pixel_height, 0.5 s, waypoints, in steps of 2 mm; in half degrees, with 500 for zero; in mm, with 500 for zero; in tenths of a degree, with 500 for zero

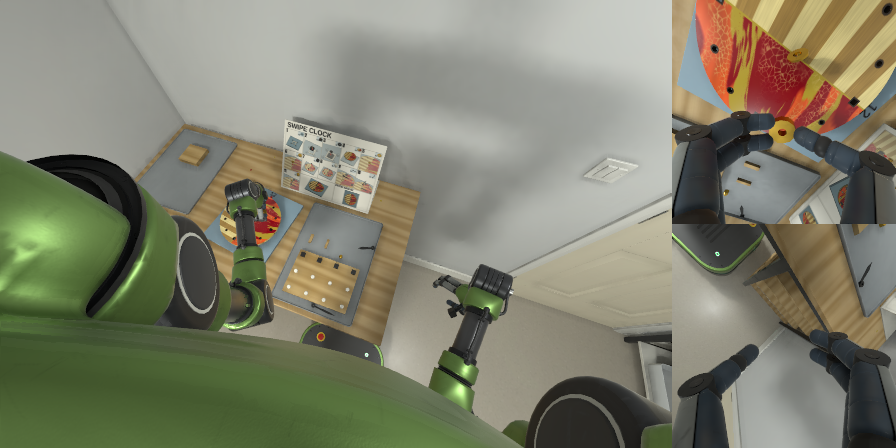R 357 850 182, -25 91 35, -52 -43 74, 56, tips 0 -37 145, 12 36 147, -12 36 147. L -284 873 499, 1 100 -5, 0 5 100, 18, tips 0 18 129, 12 -17 131, -12 -17 130. Base. Camera 1828, 0 89 46, 100 0 0

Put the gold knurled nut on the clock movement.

R444292489500500500501t500500500i500500500 L246212471500480502485t500496498i500504498m500504498 B500500500
